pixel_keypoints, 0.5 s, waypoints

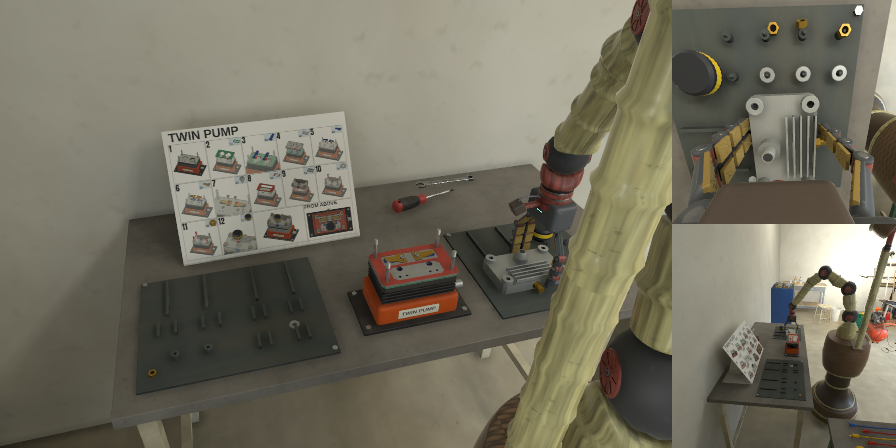R 438 90 1164, -1 81 58, 27 56 -78, 106. Base. Camera 1582, 0 -81 -59

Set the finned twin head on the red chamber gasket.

R709493500683539492709581509 B500500500
